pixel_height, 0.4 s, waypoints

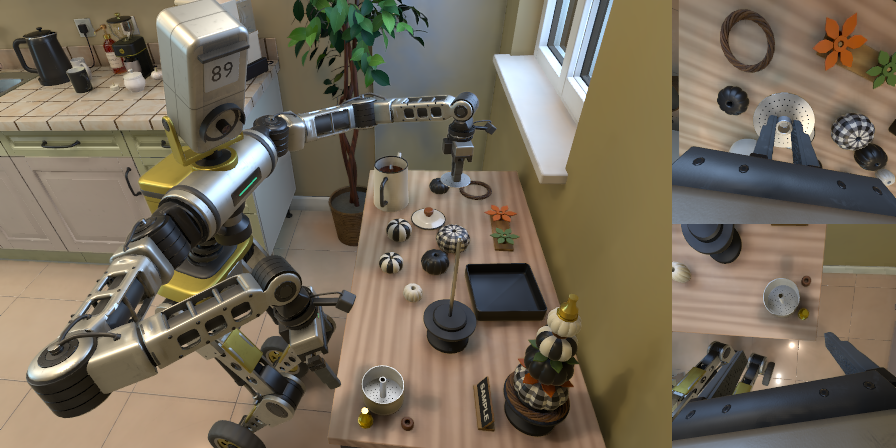R -66 666 470, 29 96 4, 13 0 -99, 108. L 293 703 1079, -1 100 0, -2 0 -100, 21. Base. Camera 831, -5 62 78, 100 8 0

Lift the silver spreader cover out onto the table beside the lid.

R328352164 L462199041500500499494 B500500500
